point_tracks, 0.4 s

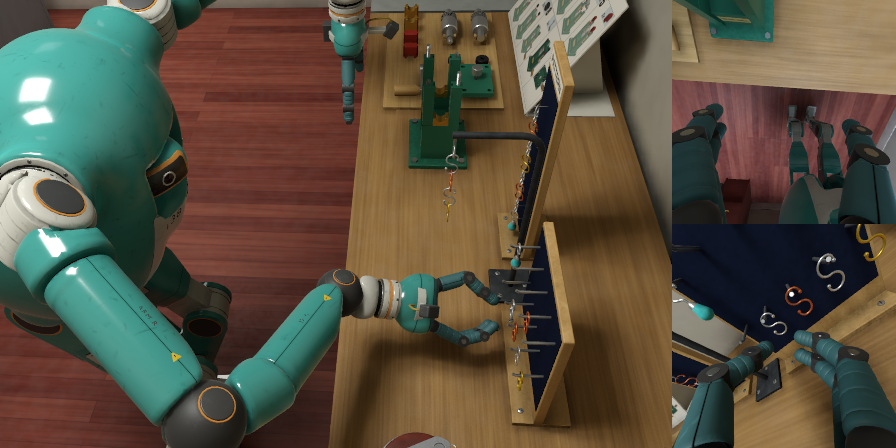R 234 136 1008, 98 14 15, -14 99 -3, 22, tips 0 -20 145, 12 19 146, -12 19 147. L 27 -242 1172, 6 67 74, -7 75 -66, 126, tips 0 75 145, 12 -74 147, -12 -74 147. Base. Camera 940, -6 -67 -74
0: (412.2, 301.7, 0.990)
1: (488.8, 297.8, 1.009)
2: (485.1, 325.2, 1.008)
3: (0.000, -0.020, 0.145)
4: (0.012, 0.019, 0.146)
5: (-0.012, 0.019, 0.147)
10: (347.3, 28.3, 1.083)
11: (348.0, 113.6, 1.124)
12: (352.3, 63.9, 1.221)
13: (0.000, 0.075, 0.145)
14: (0.012, -0.074, 0.147)
15: (-0.012, -0.074, 0.147)
base: (0.000, 0.000, 0.000)

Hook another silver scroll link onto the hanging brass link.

0: (413.7, 301.5, 0.989)
1: (490.4, 297.7, 1.008)
2: (486.7, 325.0, 1.006)
4: (0.012, 0.020, 0.147)
5: (-0.012, 0.020, 0.147)
10: (347.3, 28.4, 1.083)
11: (348.0, 113.7, 1.124)
12: (352.3, 64.0, 1.221)
